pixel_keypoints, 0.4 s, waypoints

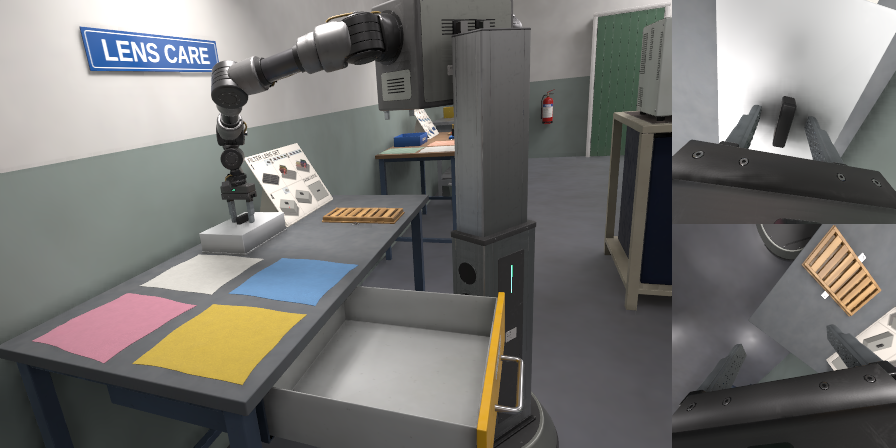R 244 -420 1692, 11 95 28, -85 23 -47, 110. L -317 -17 1500, 10 96 28, -92 -2 40, 60. Base. Camera 1288, -10 -96 -28

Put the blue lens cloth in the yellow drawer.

R560290508572337496553341519 L400429496 B500500500
